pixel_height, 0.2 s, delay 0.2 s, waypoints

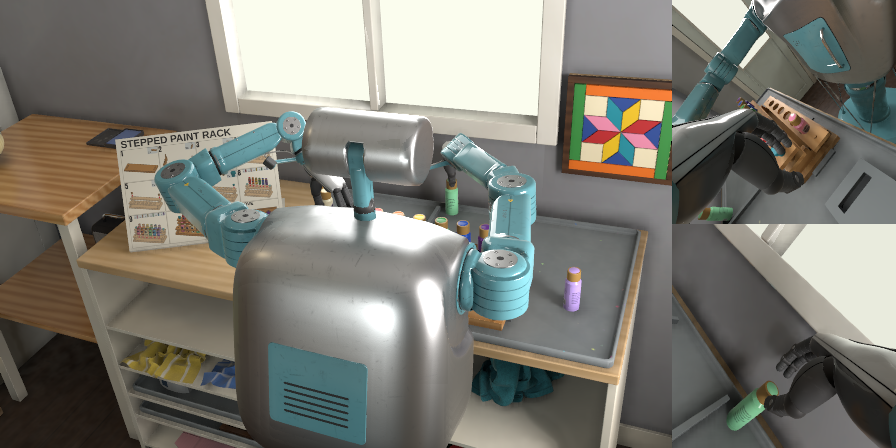R 209 955 1734, 3 94 34, 8 -34 94, 39, tips 15 20 125, 24 74 125, 6 74 126. L -95 907 1504, 1 100 0, -80 1 59, 39, tips 15 -20 125, 24 -74 125, 6 -74 125. Base. Camera 1082, -5 53 85, 100 10 0

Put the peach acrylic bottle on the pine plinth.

R450173128499500500500t500500500 L324207161500510501499t500500500i500501500m500500500
